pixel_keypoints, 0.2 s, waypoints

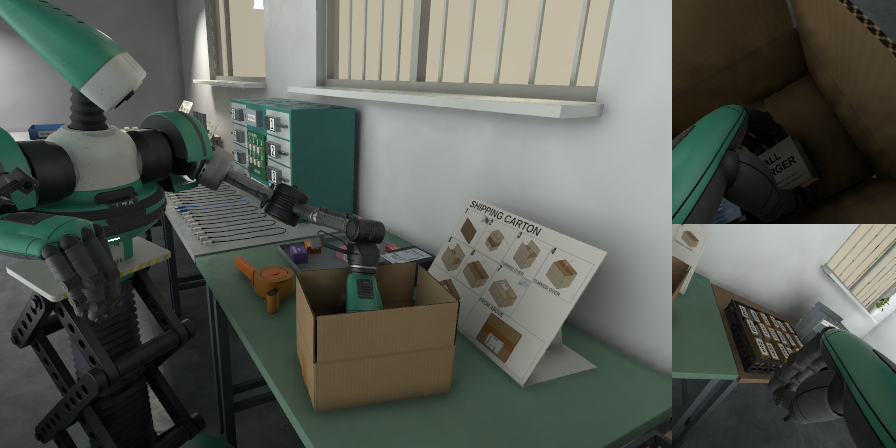R -264 89 518, 41 88 24, 90 -36 -23, 0, tips 13 43 123, 22 50 125, 3 50 125, -13 51 122, -27 53 109. L 15 231 926, -28 82 49, -22 -56 80, 48, tips 15 -15 124, 21 -79 125, 3 -78 125, -13 -77 122, -27 -75 109. Base. Camera 574, 1 -95 -31

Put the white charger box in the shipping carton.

R212475500t501501499i500498499m500498499r501500499l500500500 L524601500502646503510688497t500501500i500498500m500498500r500497500l500497500 B500500500
